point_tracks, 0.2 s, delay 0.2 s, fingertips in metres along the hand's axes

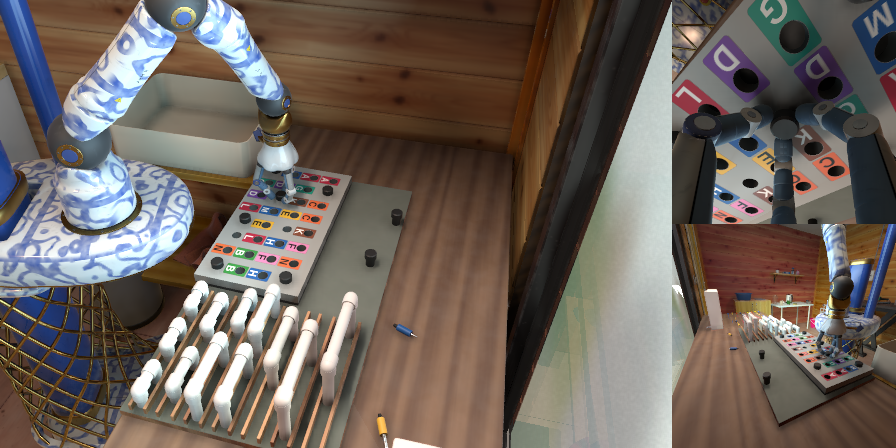R -131 -71 1407, 0 76 65, 100 -5 6, 25, tips 0 -19 145, 18 10 146, -19 10 146. Base. Camera 920, 1 -76 -65
0: (276.5, 150.1, 1.329)
1: (270.0, 193.3, 1.405)
2: (289.1, 192.4, 1.408)
3 thumb: (0.000, -0.019, 0.145)
4 index: (0.018, 0.010, 0.146)
5 middle: (-0.019, 0.010, 0.146)
base: (0.000, 0.000, 0.000)

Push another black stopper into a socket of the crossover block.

0: (276.8, 147.6, 1.323)
1: (267.8, 191.1, 1.399)
2: (291.8, 190.1, 1.403)
3 thumb: (0.000, -0.028, 0.145)
4 index: (0.025, 0.014, 0.146)
5 middle: (-0.025, 0.014, 0.146)
